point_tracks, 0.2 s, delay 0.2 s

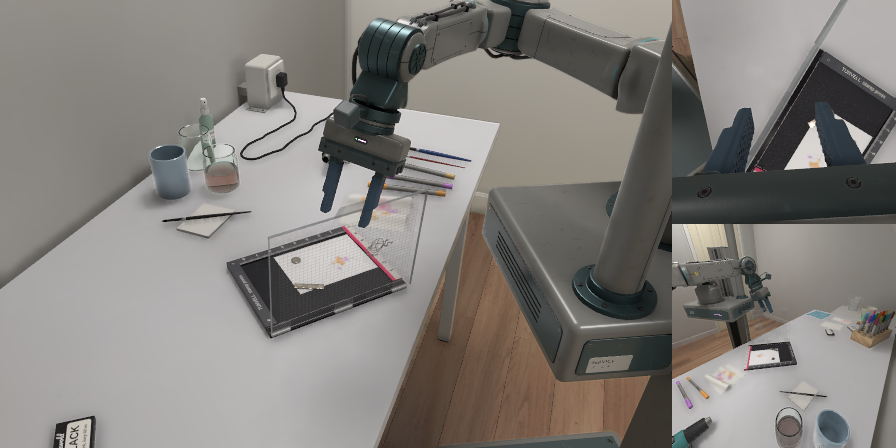R 14 -19 830, -26 90 34, -89 -36 28, 48. Camera 1428, 0 -82 -57
0: (368.7, 127.7, 0.789)
1: (367.3, 218.3, 0.820)
2: (323.6, 201.2, 0.839)

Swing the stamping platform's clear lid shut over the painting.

0: (368.9, 127.1, 0.788)
1: (367.3, 217.8, 0.820)
2: (323.5, 200.6, 0.838)
